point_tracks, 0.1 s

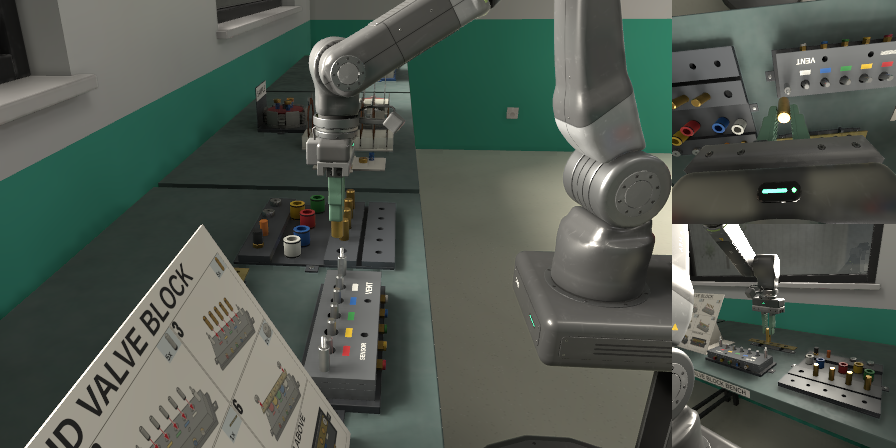R 1 -21 918, 0 93 37, -10 37 -93, 17. Base. Camera 1316, -1 -92 -40
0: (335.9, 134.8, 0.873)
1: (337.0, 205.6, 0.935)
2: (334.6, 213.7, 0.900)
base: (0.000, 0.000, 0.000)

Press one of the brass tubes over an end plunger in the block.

0: (333.3, 143.4, 0.828)
1: (334.2, 219.9, 0.880)
2: (332.8, 224.5, 0.861)
